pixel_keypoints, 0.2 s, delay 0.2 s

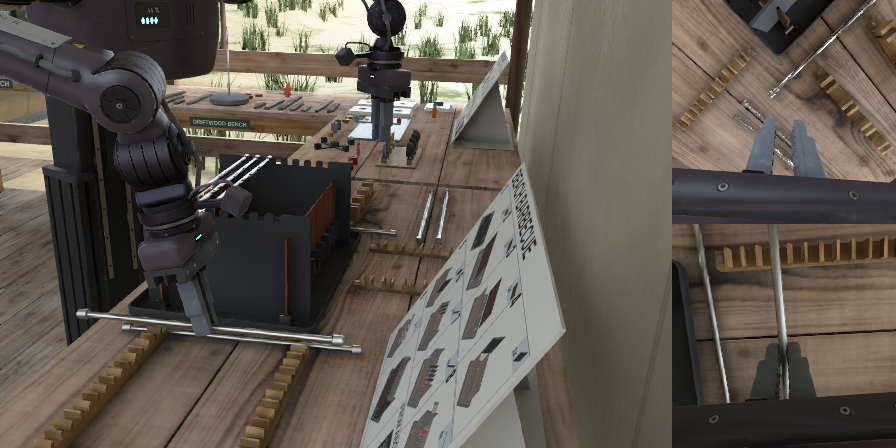R -158 118 779, 22 93 29, -18 33 -93, 7. L 84 -168 1210, -2 94 34, -48 -31 82, 14. Base. Camera 457, 2 -94 -34

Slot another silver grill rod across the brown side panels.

R345382505376518509374527517 L547267500 B500500500
